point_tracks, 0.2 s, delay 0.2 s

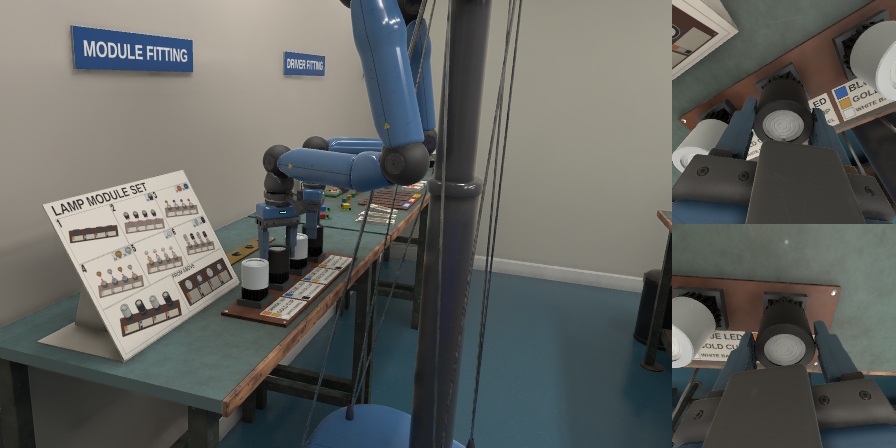R -64 19 1591, -4 97 25, 9 -25 97, 65. L -141 70 1377, -4 96 26, 86 -10 50, 59. Base. Camera 1314, 4 -97 -25
0: (313.4, 187.2, 1.560)
1: (309.9, 233.8, 1.550)
2: (313.7, 225.9, 1.632)
10: (277.3, 203.7, 1.346)
11: (291.1, 250.4, 1.397)
12: (261.2, 254.4, 1.357)
base: (0.000, 0.000, 0.000)

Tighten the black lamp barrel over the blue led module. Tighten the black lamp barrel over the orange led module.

0: (313.2, 187.3, 1.560)
1: (310.3, 233.0, 1.558)
2: (313.2, 226.8, 1.623)
10: (277.2, 203.7, 1.346)
11: (289.0, 250.6, 1.394)
12: (263.4, 254.1, 1.360)
